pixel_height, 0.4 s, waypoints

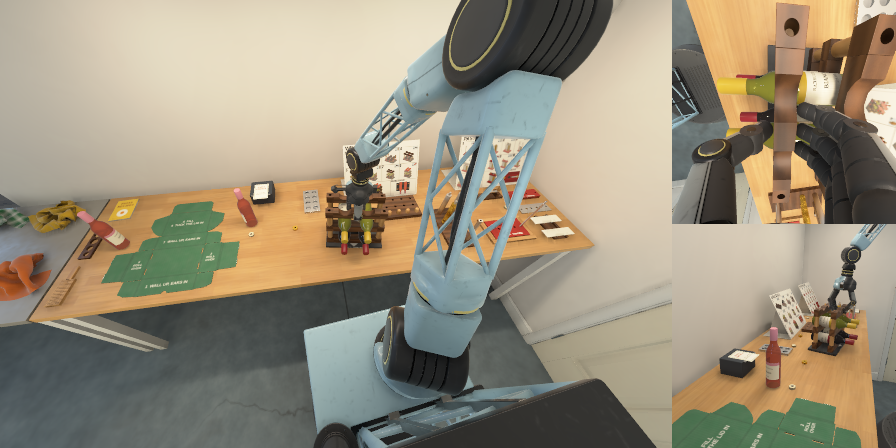R 85 696 621, 0 100 7, 2 -7 100, 29, tips 0 -27 175, 30 25 178, 0 25 178, -30 25 178. Base. Camera 922, 0 78 62, 100 0 0

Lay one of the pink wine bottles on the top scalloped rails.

R350198290497512505535t500481501i500518500m500518500r500518500
